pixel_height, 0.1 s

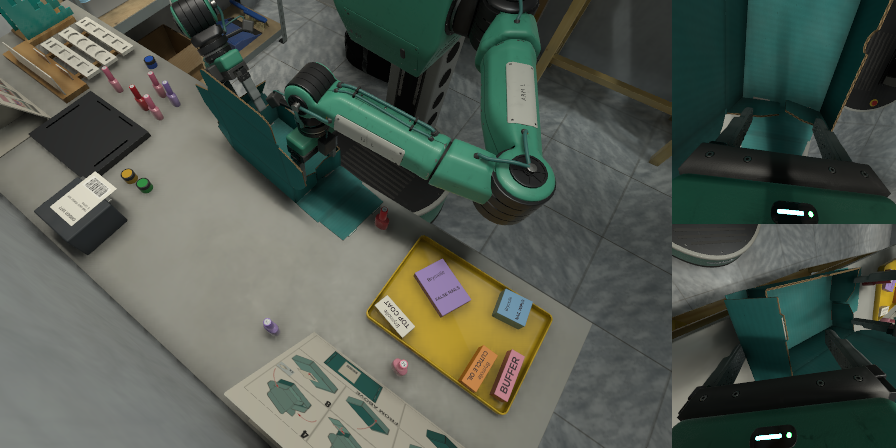R -211 658 653, 41 82 -40, 59 -58 -56, 110. L -47 675 497, 0 100 0, 68 1 74, 84. Base. Camera 752, -1 89 46, 100 1 0

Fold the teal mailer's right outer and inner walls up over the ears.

R250105100484500485500 L316165066500500500501 B500500500
